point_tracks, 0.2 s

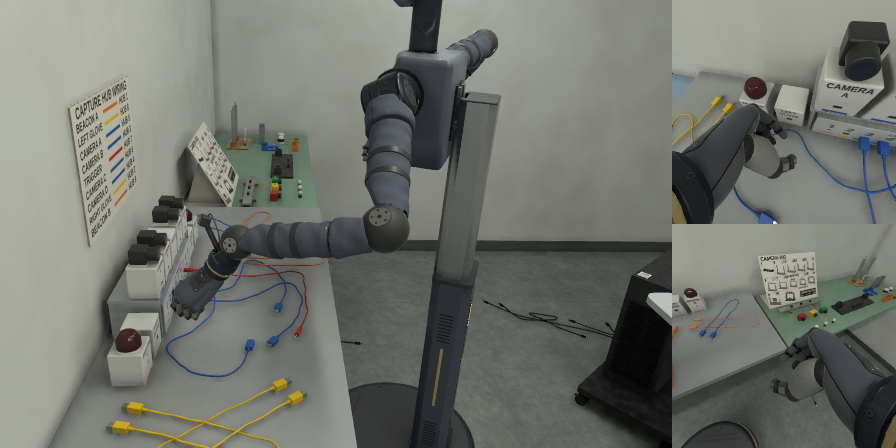R 123 -230 1893, -38 92 -3, -75 -29 59, 17, tips 15 24 125, 15 70 125, 6 44 74, -10 40 66, -21 39 59. L -328 188 1212, -18 61 77, 77 -41 50, 16, tips 14 -25 124, 15 -68 125, 7 -44 74, -10 -40 66, -22 -39 60. Base. Camera 776, 5 -92 -40
0: (382.6, 127.0, 1.896)
1: (373.9, 159.3, 1.882)
2: (365.5, 156.9, 1.904)
3: (0.015, 0.024, 0.125)
4: (0.015, 0.070, 0.125)
5: (0.006, 0.044, 0.074)
6: (-0.010, 0.040, 0.066)
7: (-0.021, 0.039, 0.059)
10: (188.7, 278.0, 1.119)
11: (197.4, 302.0, 1.221)
12: (182.9, 309.7, 1.203)
13: (0.014, -0.025, 0.124)
14: (0.015, -0.068, 0.125)
15: (0.007, -0.044, 0.074)
16: (-0.010, -0.040, 0.066)
17: (-0.022, -0.039, 0.060)
base: (0.000, 0.000, 0.000)

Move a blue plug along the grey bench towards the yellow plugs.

0: (382.6, 127.0, 1.897)
1: (373.9, 159.3, 1.882)
2: (365.6, 156.9, 1.904)
5: (0.006, 0.043, 0.073)
7: (-0.020, 0.038, 0.059)
10: (193.8, 288.8, 1.097)
11: (206.1, 311.8, 1.200)
12: (190.3, 318.0, 1.186)
15: (0.006, -0.043, 0.074)
16: (-0.010, -0.041, 0.066)
17: (-0.021, -0.039, 0.060)
